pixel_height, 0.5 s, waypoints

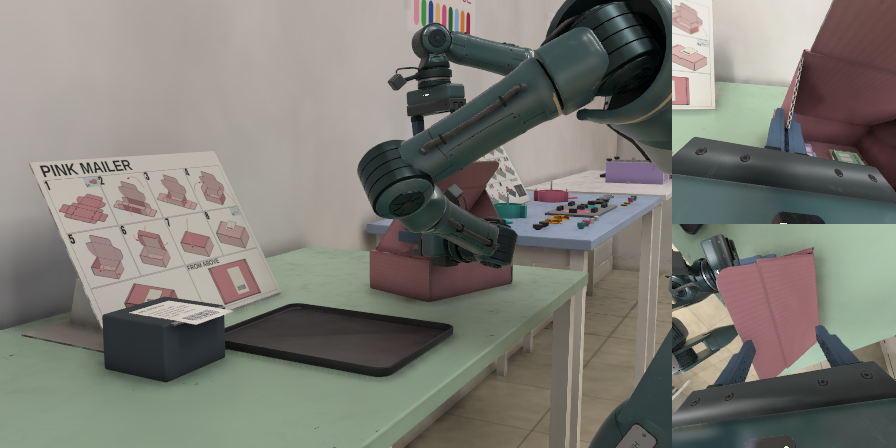R 197 63 1464, 7 99 -9, -64 12 76, 84. L 129 214 1380, -61 5 79, 79 2 61, 2. Base. Camera 326, 0 14 99, 100 1 0

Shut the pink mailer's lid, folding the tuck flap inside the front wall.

R444182203493501494500 L406236110499501500498 B499500500
